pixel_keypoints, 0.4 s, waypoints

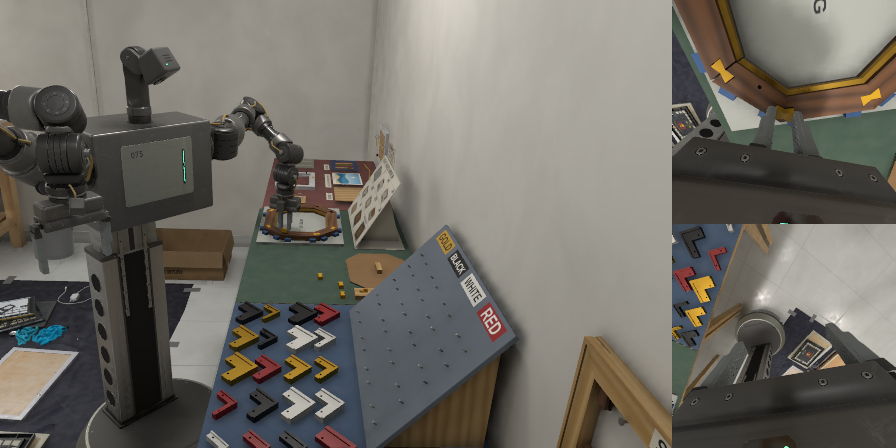R -505 65 1050, -5 93 37, -67 25 -71, 110. L -196 9 2072, -5 93 37, 94 17 -30, 23. Base. Camera 1643, 5 -93 -37

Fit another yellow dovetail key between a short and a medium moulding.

R233462500273535500207563500 L449459500451504500444502499 B500500500
